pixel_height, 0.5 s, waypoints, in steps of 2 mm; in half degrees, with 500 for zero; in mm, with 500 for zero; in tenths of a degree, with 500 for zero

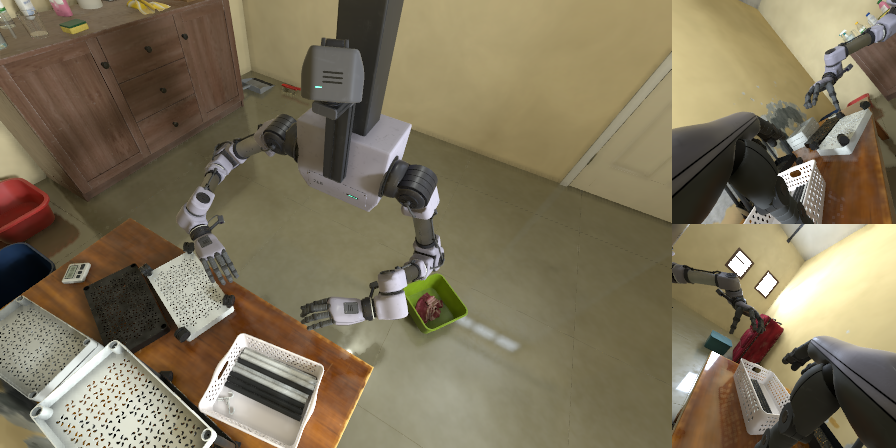R -282 881 519, 38 79 -49, 49 -62 -62, 96, tips 15 -13 123, 26 106 124, 5 106 125, -16 106 122, -39 100 104. L 19 881 382, -61 79 -4, 79 61 5, 96, tips 15 12 123, 26 -105 124, 5 -106 125, -16 -106 122, -40 -102 103. Base. Camera 1426, 6 76 64, 100 -8 0

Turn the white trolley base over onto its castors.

R228271272500500500500t500500500i500499500m500500500r500500500l500501499 L319314272500500500500 B561403363
